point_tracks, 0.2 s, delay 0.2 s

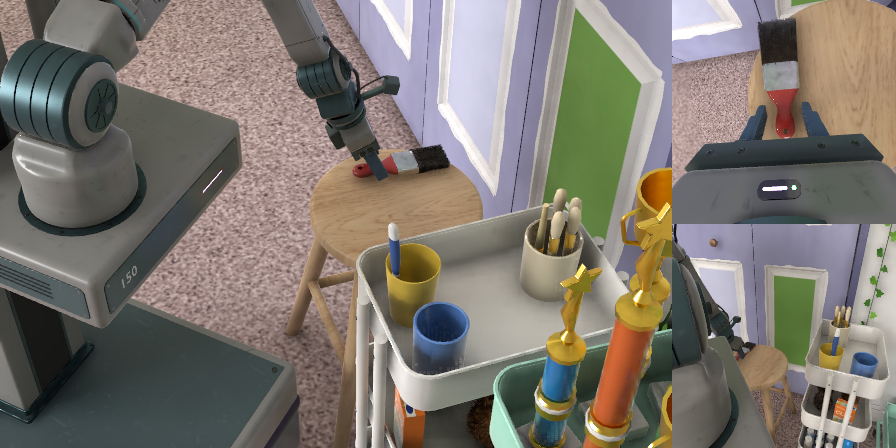R 68 -107 1888, 40 58 71, 24 68 -69, 50. Camera 1723, -1 -71 -70
0: (347.8, 115.1, 1.803)
1: (369.4, 147.8, 1.912)
2: (380.4, 173.8, 1.864)

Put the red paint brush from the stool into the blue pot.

0: (348.0, 119.0, 1.808)
1: (369.9, 152.7, 1.915)
2: (379.9, 175.8, 1.872)
